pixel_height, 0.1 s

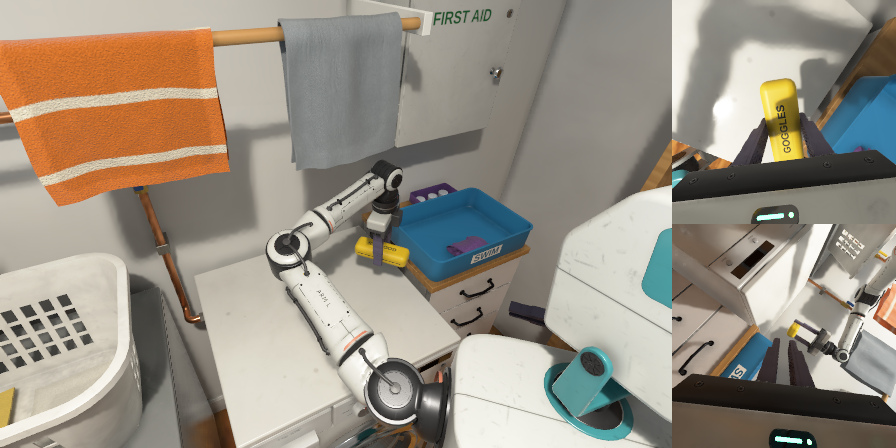R 421 657 540, -80 21 56, -40 -88 -25, 16. L 133 671 749, 5 100 6, 42 -8 91, 54. Base. Camera 808, 0 60 80, 100 -1 0

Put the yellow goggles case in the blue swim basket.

R515309152500500500500 L405250158503532498490 B500500500
